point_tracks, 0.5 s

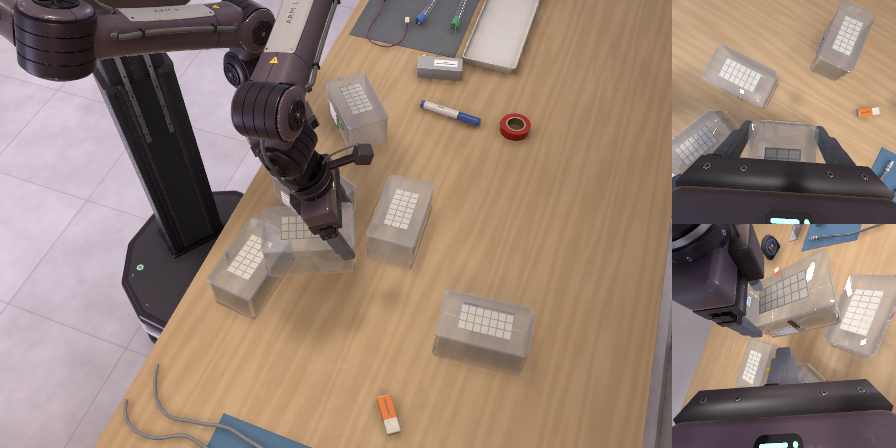R -48 -74 1102, 44 87 24, -87 34 37, 0. L 15 5 1048, 39 53 76, 4 81 -58, 89. Camera 1032, -4 -58 -81
0: (273.7, 114.7, 1.073)
1: (311.7, 177.1, 1.099)
2: (301.6, 181.4, 1.106)
10: (313.5, 183.2, 0.957)
11: (345.8, 254.9, 1.016)
12: (342.8, 199.0, 1.080)

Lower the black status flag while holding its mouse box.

0: (276.1, 130.2, 1.059)
1: (314.8, 192.9, 1.085)
2: (304.3, 197.2, 1.092)
10: (310.2, 185.5, 0.953)
11: (343.1, 253.7, 1.016)
12: (338.6, 203.6, 1.074)
